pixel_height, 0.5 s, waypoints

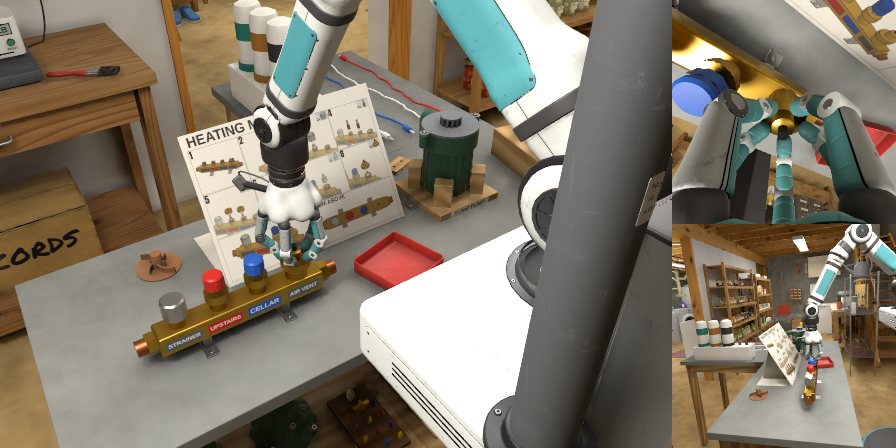R -98 664 836, 0 100 0, 99 0 16, 32, tips 0 -24 146, 23 -8 147, 15 19 146, -14 20 146, -23 -7 146. Base. Camera 783, -2 59 81, 100 4 0

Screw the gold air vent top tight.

R294249118500379500501t500500500i499500500m499500500r500500500l500500500 B500500500
